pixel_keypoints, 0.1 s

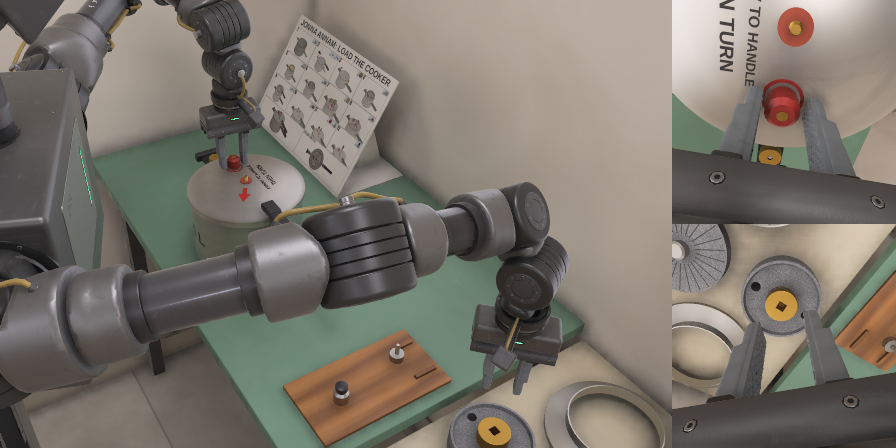R 234 221 1006, -3 78 62, -98 -16 15, 32. L -207 -130 1442, -4 78 62, -88 27 -39, 33. Base. Camera 988, 3 -78 -62

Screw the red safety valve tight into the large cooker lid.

R681644500 L394324500389411495405394505 B500500500
